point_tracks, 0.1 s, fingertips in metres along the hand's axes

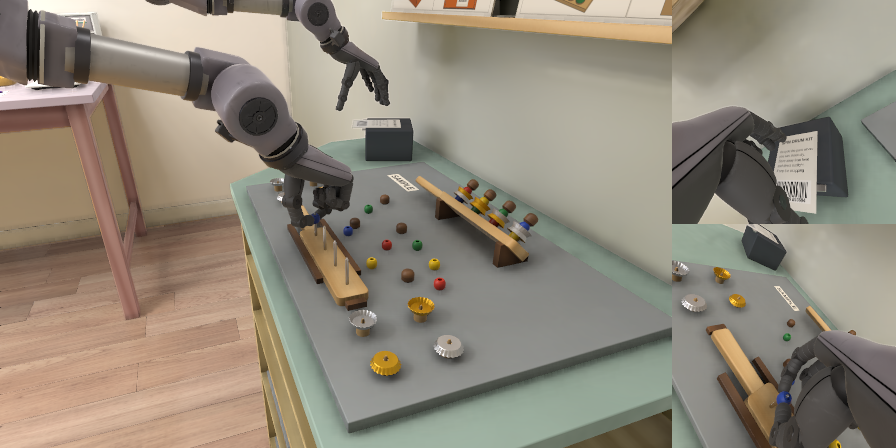R -28 -1 686, 3 90 44, 73 -32 61, 3, tips 15 32 108, 22 57 109, 5 44 65, -12 42 58, -28 39 52. L 61 -280 1057, 2 90 45, -90 22 -39, 96, tips 15 12 123, 26 -105 124, 5 -106 125, -16 -106 122, -40 -102 103. Base. Camera 351, -2 -90 -45
0: (312.3, 144.8, 0.633)
1: (310.3, 225.2, 0.679)
2: (321.9, 220.2, 0.693)
3 thumb: (0.015, 0.032, 0.108)
4 index: (0.022, 0.057, 0.109)
5 middle: (0.005, 0.044, 0.065)
6 ring: (-0.012, 0.042, 0.058)
7 little: (-0.028, 0.039, 0.052)
10: (361.8, 46.2, 1.004)
11: (339.2, 104.6, 1.035)
12: (383.1, 98.9, 1.080)
13 thumb: (0.015, 0.012, 0.123)
14 index: (0.026, -0.105, 0.124)
15 middle: (0.005, -0.106, 0.125)
16 ring: (-0.016, -0.106, 0.122)
17 little: (-0.040, -0.102, 0.103)
base: (0.000, 0.000, 0.000)

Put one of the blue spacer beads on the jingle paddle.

0: (312.7, 155.9, 0.640)
1: (311.6, 234.4, 0.687)
2: (321.6, 229.9, 0.699)
3 thumb: (0.016, 0.036, 0.106)
4 index: (0.022, 0.053, 0.107)
5 middle: (0.005, 0.045, 0.065)
6 ring: (-0.011, 0.041, 0.058)
7 little: (-0.027, 0.039, 0.052)
10: (361.9, 46.1, 1.004)
11: (339.3, 104.5, 1.035)
12: (383.2, 98.8, 1.079)
